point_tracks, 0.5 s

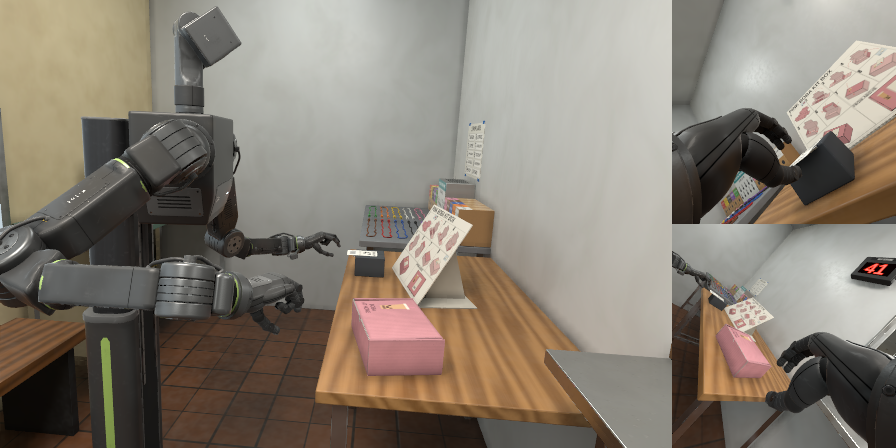R -84 149 735, 35 74 58, 56 -66 50, 35, tips 12 15 104, 20 63 105, 5 63 106, -8 34 55, -18 32 50. L -6 95 1702, 81 52 27, -56 83 8, 31, tips 12 -17 105, 20 -61 105, 5 -61 105, -8 -34 56, -18 -33 50. Base. Camera 503, 4 -98 -19
0: (249.1, 264.6, 0.666)
1: (272.2, 328.8, 0.721)
2: (293.5, 302.8, 0.749)
3: (0.012, 0.015, 0.104)
4: (0.020, 0.063, 0.105)
5: (0.005, 0.063, 0.106)
6: (-0.008, 0.034, 0.055)
7: (-0.018, 0.032, 0.050)
10: (306.8, 231.8, 1.669)
11: (329.5, 254.0, 1.704)
12: (337.1, 242.8, 1.700)
13: (0.012, -0.017, 0.105)
14: (0.020, -0.061, 0.105)
15: (0.005, -0.061, 0.105)
16: (-0.008, -0.034, 0.056)
17: (-0.018, -0.033, 0.050)
base: (0.000, 0.000, 0.000)

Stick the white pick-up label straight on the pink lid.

0: (249.5, 264.5, 0.666)
1: (272.5, 328.7, 0.722)
2: (293.7, 302.7, 0.749)
3: (0.013, 0.015, 0.104)
4: (0.020, 0.064, 0.105)
6: (-0.009, 0.034, 0.055)
10: (309.7, 236.0, 1.698)
11: (332.5, 255.2, 1.746)
12: (339.6, 244.4, 1.737)
13: (0.012, -0.018, 0.105)
